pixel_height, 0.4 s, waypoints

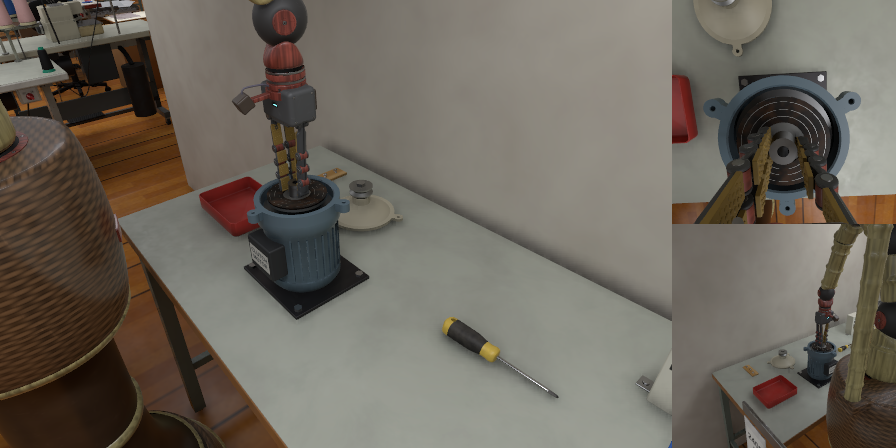R -92 405 758, -1 100 0, 61 1 -79, 28. Base. Camera 623, -3 55 83, 100 5 0

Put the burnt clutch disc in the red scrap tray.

R279145272499500500472 B500500500
